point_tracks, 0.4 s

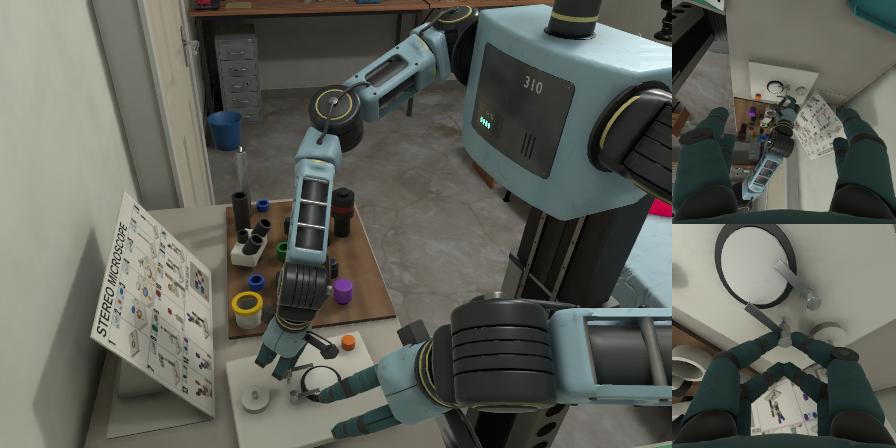R -103 250 912, -24 71 67, -46 52 -72, 7, tips 19 -11 129, 19 13 131, -19 4 127, -19 -5 127. L 58 178 546, -26 39 88, -89 26 -38, 112, tips 19 66 131, 19 -66 131, -19 -66 131, -19 66 131. Base. Camera 811, 1 -81 -59
0: (289.9, 322.9, 0.832)
1: (282.3, 355.6, 0.922)
2: (274.1, 366.3, 0.902)
3: (0.019, -0.011, 0.129)
4: (0.019, 0.013, 0.131)
5: (-0.019, 0.004, 0.127)
6: (-0.019, -0.005, 0.127)
10: (436.9, 373.2, 0.440)
11: (334.6, 411.8, 0.521)
12: (437.5, 364.6, 0.571)
13: (0.019, 0.066, 0.131)
14: (0.019, -0.066, 0.131)
15: (-0.019, -0.066, 0.131)
16: (-0.019, 0.066, 0.131)
base: (0.000, 0.000, 0.000)

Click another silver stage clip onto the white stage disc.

0: (291.7, 323.2, 0.838)
1: (281.5, 358.4, 0.923)
2: (275.6, 366.1, 0.908)
3: (0.019, 0.016, 0.113)
4: (0.018, -0.031, 0.093)
5: (-0.019, -0.028, 0.098)
6: (-0.019, 0.028, 0.099)
10: (436.7, 373.4, 0.440)
11: (334.4, 412.0, 0.521)
12: (437.4, 364.8, 0.571)
